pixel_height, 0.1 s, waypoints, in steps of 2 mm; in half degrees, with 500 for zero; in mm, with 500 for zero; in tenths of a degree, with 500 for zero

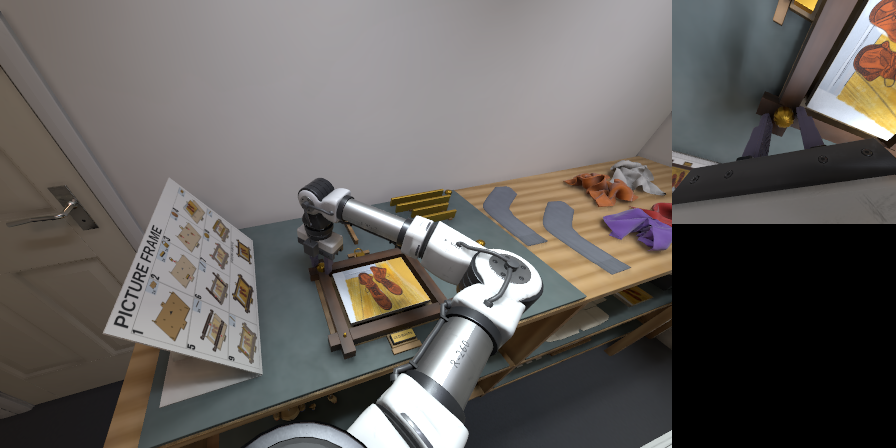R -39 524 456, 1 100 -1, 81 -1 -58, 35. Base. Camera 1427, 0 64 77, 100 0 0

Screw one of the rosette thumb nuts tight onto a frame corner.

R321265451500441501501 B500500500
